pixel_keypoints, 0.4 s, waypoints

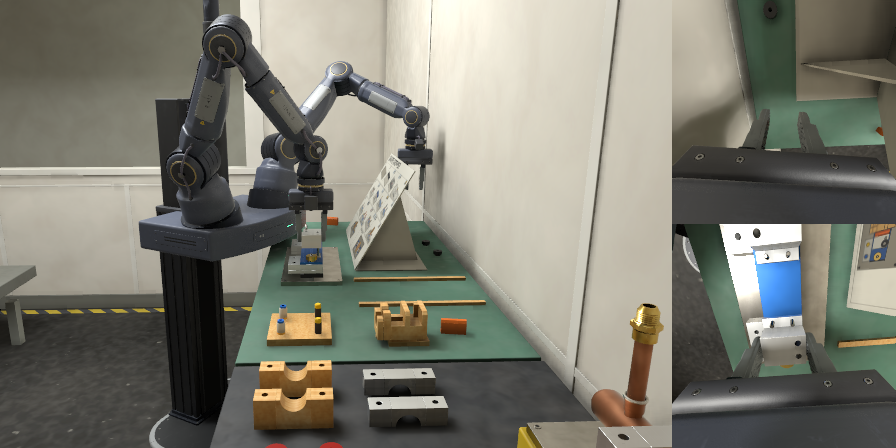R -63 32 1346, 0 97 23, 100 -1 4, 50. L 256 -125 1730, 0 97 23, -99 -2 10, 35. Base. Camera 449, 0 -97 -24

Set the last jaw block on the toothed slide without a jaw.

R474454501463522501486522501 L578387500 B500500500
